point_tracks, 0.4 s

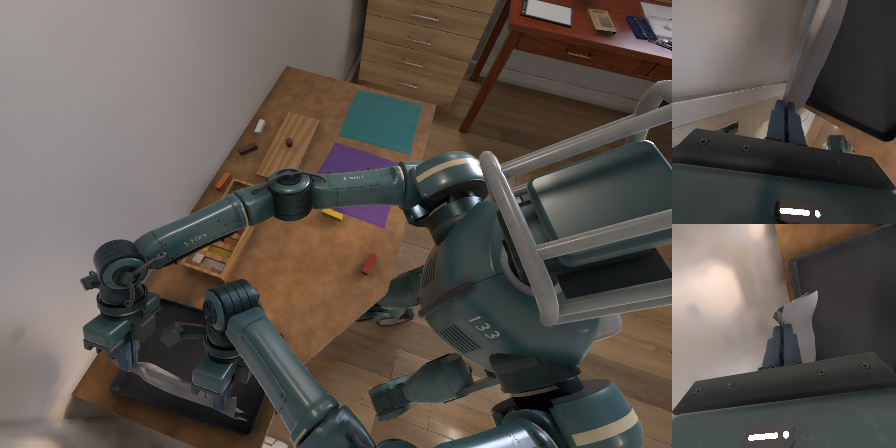R -376 246 575, -22 88 41, 21 -37 90, 3. L -196 302 547, -21 89 40, 21 -36 91, 2. Base. Camera 808, 5 -48 -88
0: (123.4, 307.7, 0.526)
1: (122.0, 364.0, 0.565)
2: (132.1, 354.4, 0.586)
10: (226.1, 347.4, 0.499)
11: (224.2, 393.0, 0.557)
12: (217.3, 404.2, 0.537)
base: (0.000, 0.000, 0.000)

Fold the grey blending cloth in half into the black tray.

0: (123.3, 307.2, 0.526)
1: (122.3, 363.0, 0.566)
2: (131.4, 354.5, 0.585)
10: (226.2, 346.7, 0.499)
11: (224.0, 393.0, 0.557)
12: (217.8, 403.0, 0.539)
base: (0.017, 0.027, -0.009)
